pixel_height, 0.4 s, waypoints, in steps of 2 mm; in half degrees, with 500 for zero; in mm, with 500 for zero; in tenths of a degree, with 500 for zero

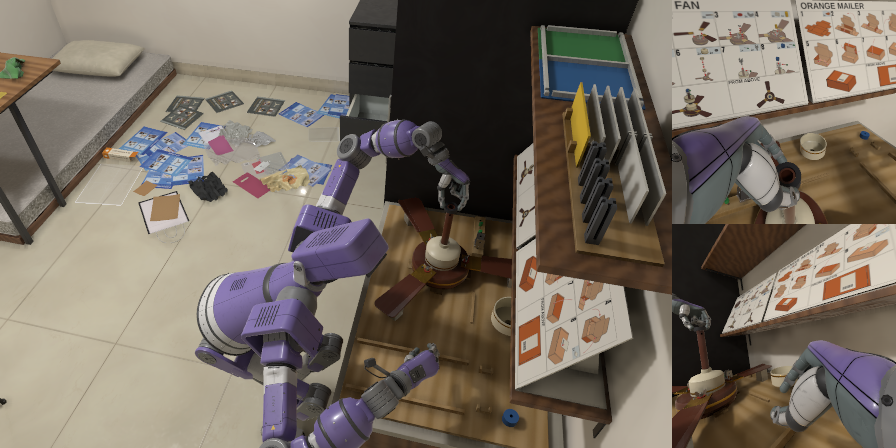R 219 1250 772, 22 57 79, 89 -44 8, 11, tips 15 28 124, 15 65 125, 7 44 74, -10 40 66. L 334 1090 1165, -11 87 -48, -97 1 24, 21, tips 15 -22 124, 15 -70 125, 7 -45 63, -10 -42 56. Base. Camera 2181, -1 71 71, 100 1 0

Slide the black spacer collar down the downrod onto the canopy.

R422348465500500500501t500500500i500500500m500500500r500500499 L447225501500500501485t501490498i501509498m500500500r500500500 B500500500
